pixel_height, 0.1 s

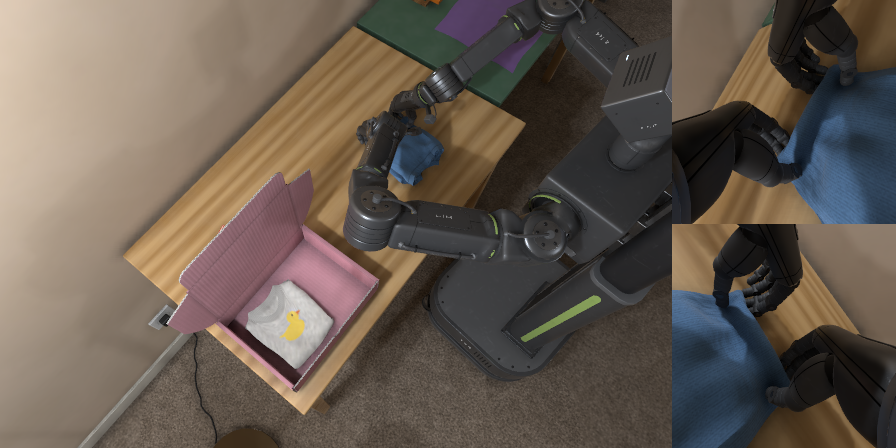R 137 1099 772, 7 100 -3, -93 8 37, 18, tips 13 23 105, 18 55 106, 3 51 106, -11 50 102, -24 57 92. L 65 1098 705, 3 100 -7, 32 -8 -95, 17, tips 12 -22 105, 18 -53 106, 3 -51 106, -11 -49 103, -23 -53 92. Base. Camera 1116, -4 92 40, 100 4 0

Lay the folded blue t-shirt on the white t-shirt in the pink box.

R402122017503500507490t500505500i500494500m500494500r501494500l501494500 L376144017507500503487t500492499i500508499m500506499r500506500l500505500 B500500500
